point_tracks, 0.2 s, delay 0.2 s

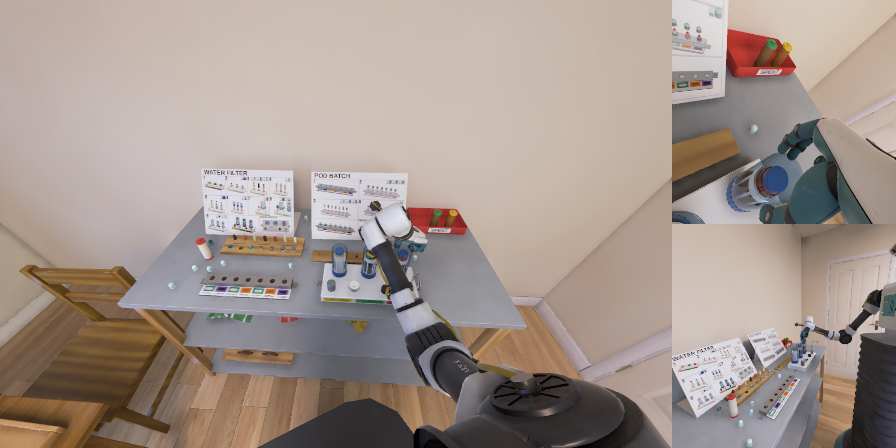R 234 93 766, -1 76 65, 86 -33 39, 61, tips 15 9 124, 24 84 125, 7 85 125, -10 40 66, -21 39 60. Base. Head -22 40. Camera 723, 0 -76 -64
0: (411.5, 223.5, 0.688)
1: (394.6, 254.6, 0.750)
2: (412.1, 245.8, 0.781)
3: (0.015, 0.009, 0.124)
4: (0.024, 0.084, 0.125)
5: (0.007, 0.085, 0.125)
6: (-0.010, 0.040, 0.066)
7: (-0.021, 0.039, 0.060)
base: (0.000, 0.000, 0.000)
head: (-0.386, 0.698)

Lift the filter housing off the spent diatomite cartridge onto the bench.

0: (410.6, 223.4, 0.689)
1: (391.4, 250.6, 0.764)
2: (414.7, 249.9, 0.767)
head: (-0.387, 0.698)
